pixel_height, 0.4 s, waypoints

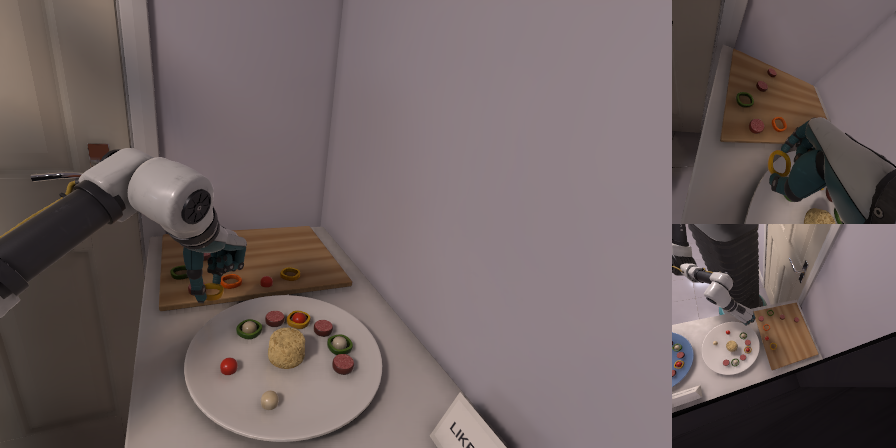R -173 354 520, 0 100 0, 16 0 99, 22, tips 15 21 124, 15 73 125, 7 44 67, -10 41 60, -22 40 54. Base. Camera 432, 4 39 92, 99 -11 0

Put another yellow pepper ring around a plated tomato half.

R224329065500533500485t499505499i501496499m500500500r500501499l500500500 B500500500
